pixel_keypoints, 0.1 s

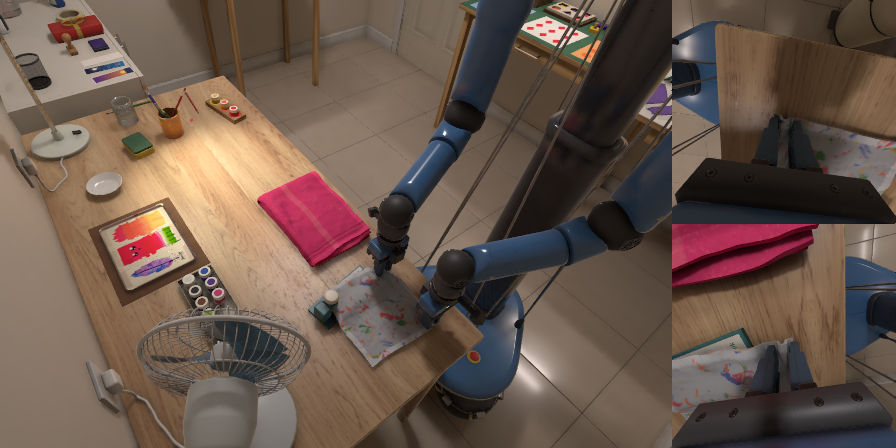R 125 115 1077, -5 64 77, 82 -42 40, 18. L 229 233 985, -5 64 76, -81 42 -41, 18. Base. Camera 1656, 5 -64 -76

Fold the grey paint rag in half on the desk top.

R551524499540568501549560498 L604605499587647501596638498 B500500500
